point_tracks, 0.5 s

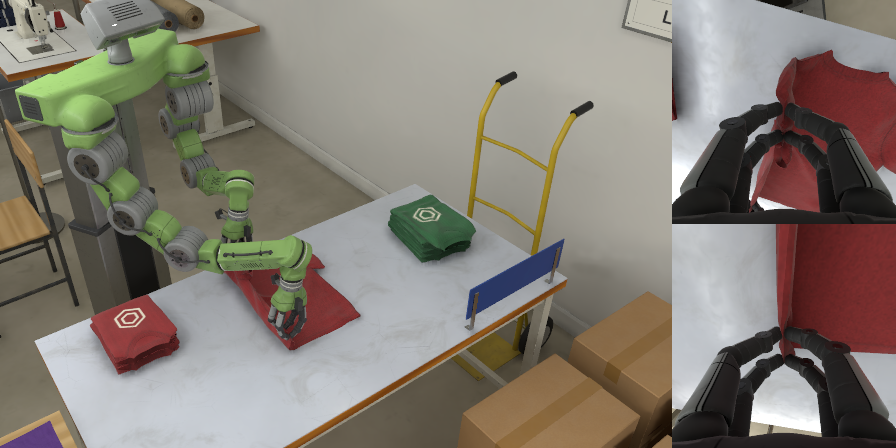R -138 293 1802, -12 87 49, 80 -20 56, 0, tips 18 -8 147, 18 8 146, -18 8 146, -18 -7 147. L -303 107 1984, -12 86 50, 64 -32 70, 0, tips 18 7 147, 18 -8 148, -18 -7 147, -18 8 146. Base. Camera 1322, -1 -82 -57
0: (288.8, 294.1, 1.743)
1: (281.8, 330.7, 1.796)
2: (287.9, 328.6, 1.807)
3: (0.018, -0.008, 0.147)
4: (0.018, 0.008, 0.146)
5: (-0.018, 0.008, 0.146)
6: (-0.018, -0.007, 0.147)
10: (236.6, 224.3, 1.924)
11: (237.2, 257.2, 1.991)
12: (232.2, 259.5, 1.977)
13: (0.018, 0.007, 0.147)
14: (0.018, -0.008, 0.148)
15: (-0.018, -0.007, 0.147)
16: (-0.018, 0.008, 0.146)
base: (0.000, 0.000, 0.000)

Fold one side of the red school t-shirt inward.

0: (295.9, 292.5, 1.759)
1: (286.8, 329.4, 1.807)
2: (293.0, 327.7, 1.819)
3: (0.018, 0.025, 0.125)
4: (0.018, -0.035, 0.114)
5: (-0.018, -0.034, 0.115)
6: (-0.018, 0.037, 0.112)
10: (250.6, 223.7, 1.957)
11: (248.2, 256.3, 2.021)
12: (244.7, 259.1, 2.004)
13: (0.019, -0.026, 0.125)
14: (0.018, 0.038, 0.112)
15: (-0.018, 0.037, 0.113)
16: (-0.018, -0.034, 0.114)
